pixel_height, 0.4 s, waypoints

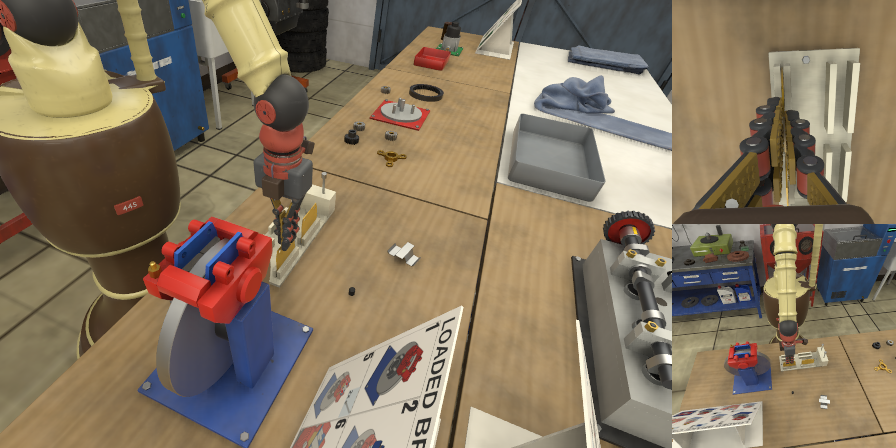R -65 515 554, 0 100 1, -92 0 39, 1. Base. Camera 605, 4 65 76, 100 -7 0

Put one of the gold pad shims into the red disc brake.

R279180232494500503499
